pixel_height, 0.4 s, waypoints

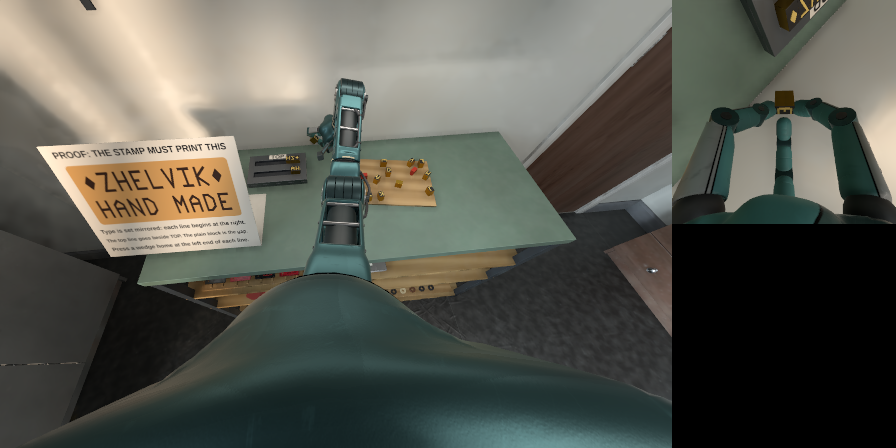R -60 510 649, -51 61 60, -34 -79 51, 15, tips 0 -18 152, 17 10 152, -8 4 148. Base. Camera 599, 0 86 51, 100 0 0

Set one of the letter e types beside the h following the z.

R304137093520443478485t500509496i489494495m500500500 B500500500
